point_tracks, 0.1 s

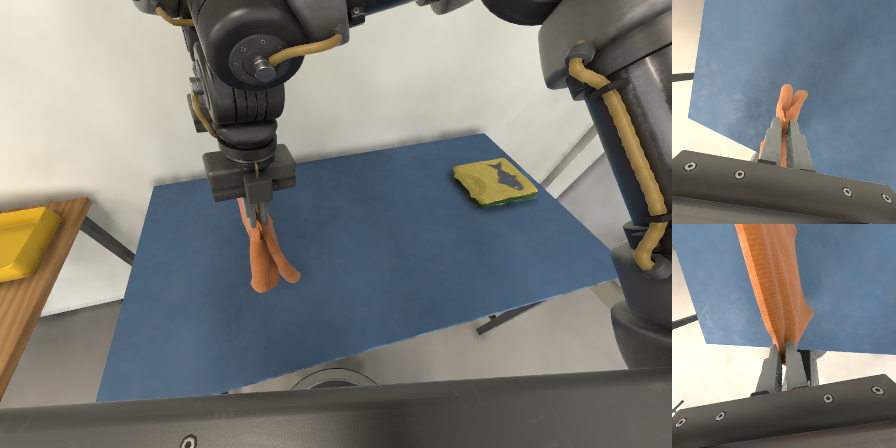R -130 -10 412, -15 65 74, 89 -24 39, 7. L -209 -137 511, -15 66 74, 88 -24 40, 8. Base. Head -3 53. Camera 1446, 0 -61 -80
0: (249.2, 155.7, 0.323)
1: (248.7, 219.1, 0.407)
2: (264.9, 215.3, 0.418)
10: (222.8, 96.6, 0.422)
11: (240.6, 155.8, 0.516)
12: (226.5, 157.7, 0.505)
base: (0.000, 0.000, 0.000)
head: (-0.051, 0.919)

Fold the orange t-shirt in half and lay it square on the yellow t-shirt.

0: (235.1, 161.4, 0.319)
1: (234.0, 225.9, 0.399)
2: (250.6, 221.9, 0.411)
10: (207.2, 101.4, 0.415)
11: (224.3, 161.5, 0.507)
12: (210.3, 163.1, 0.494)
